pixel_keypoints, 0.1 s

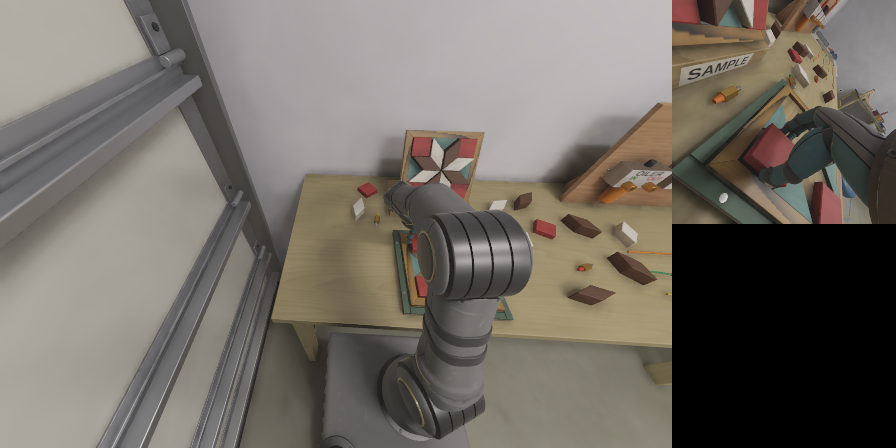R 260 53 684, 0 65 76, 100 4 -4, 52, tips 12 6 105, 18 71 106, 3 71 105. Base. Camera 1459, 0 -65 -76

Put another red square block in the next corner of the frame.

R594489514573526512591527513t501515499i500491499m500496499 B500500500
